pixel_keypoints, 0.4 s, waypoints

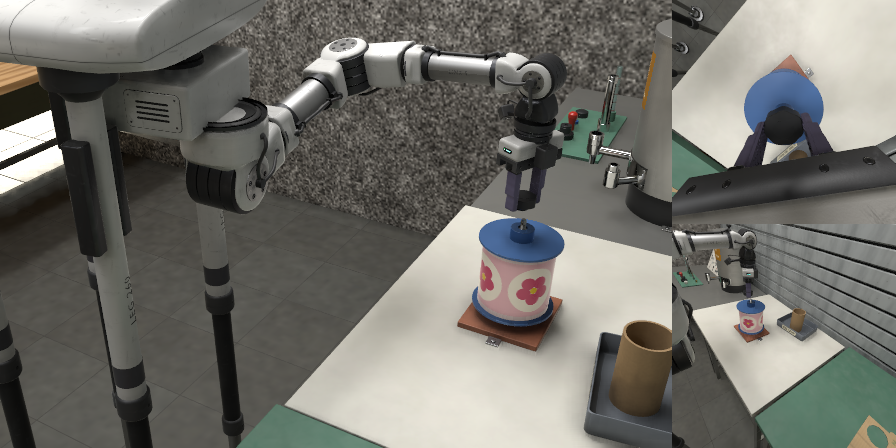R 329 -43 1357, -1 87 49, 83 -27 50, 47. Base. Camera 867, 0 -87 -49

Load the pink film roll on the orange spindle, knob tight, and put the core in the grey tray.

R697379497676479497698466496 B500500500
